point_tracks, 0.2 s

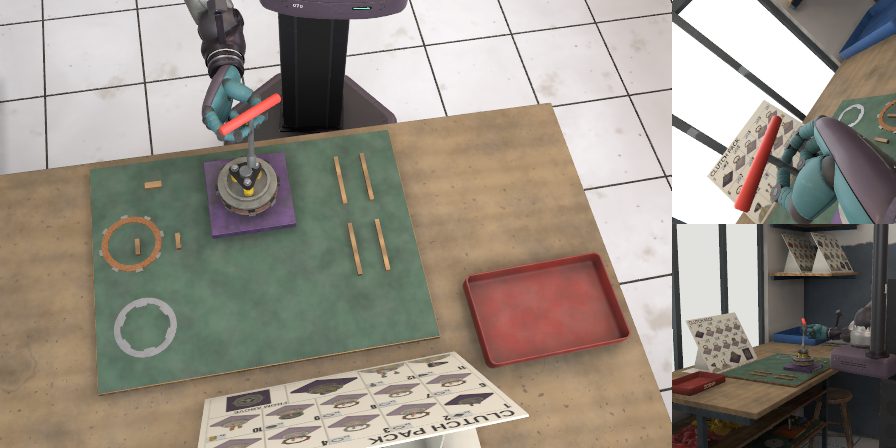R -126 -141 1066, 72 64 -26, -69 64 -33, 0, tips 17 35 106, 19 55 108, 6 44 64, -10 42 57, -22 41 52. Base. Camera 1949, 4 -42 -90
0: (202.8, 87.6, 1.098)
1: (259.1, 128.8, 1.069)
2: (249.8, 136.4, 1.063)
3: (0.017, 0.035, 0.106)
4: (0.019, 0.055, 0.108)
5: (0.006, 0.044, 0.064)
6: (-0.010, 0.042, 0.057)
7: (-0.022, 0.041, 0.052)
base: (0.000, 0.000, 0.000)

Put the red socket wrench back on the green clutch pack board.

0: (203.0, 85.1, 1.092)
1: (259.5, 126.3, 1.064)
2: (250.2, 134.0, 1.057)
3: (0.018, 0.037, 0.105)
4: (0.020, 0.051, 0.106)
5: (0.006, 0.045, 0.065)
